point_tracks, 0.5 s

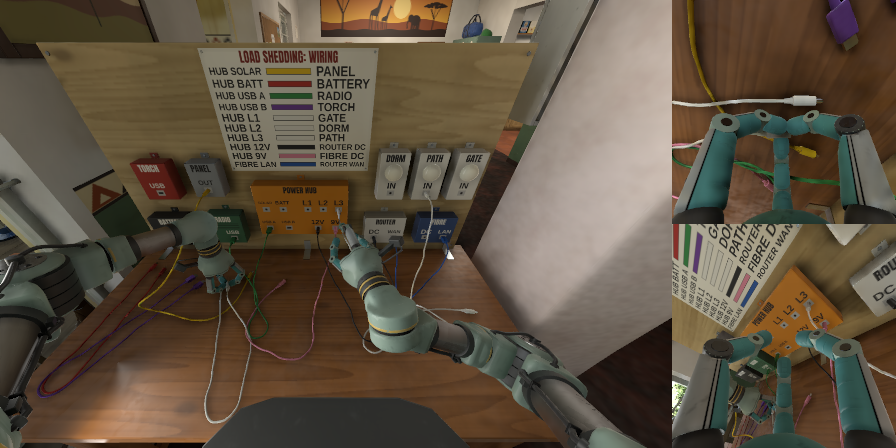R 22 29 553, -31 -56 77, 16 76 62, 32, tips 0 -24 147, 21 12 146, -21 12 147. L -349 197 715, 0 81 59, -75 -39 54, 8, tips 0 12 131, 8 -1 131, -12 -11 132. Base. Head 0 36. Camera 608, 0 -81 -59
0: (363.5, 269.6, 0.461)
1: (342.2, 226.6, 0.537)
2: (345.2, 242.1, 0.569)
3: (0.000, -0.024, 0.147)
4: (0.021, 0.012, 0.146)
5: (-0.021, 0.012, 0.147)
10: (213.5, 257.8, 0.644)
11: (223.5, 282.3, 0.723)
12: (227.8, 287.0, 0.707)
13: (0.000, 0.012, 0.131)
14: (0.008, -0.001, 0.131)
15: (-0.012, -0.011, 0.132)
base: (0.000, 0.000, 0.000)
head: (0.001, 0.628)

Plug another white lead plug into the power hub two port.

0: (363.3, 269.5, 0.461)
1: (342.1, 226.6, 0.537)
2: (345.1, 242.1, 0.570)
3: (0.000, -0.025, 0.147)
5: (-0.021, 0.012, 0.146)
10: (202.7, 236.8, 0.566)
11: (215.9, 267.7, 0.642)
12: (219.3, 271.1, 0.632)
13: (0.000, 0.007, 0.129)
14: (0.000, 0.000, 0.126)
15: (-0.004, -0.003, 0.127)
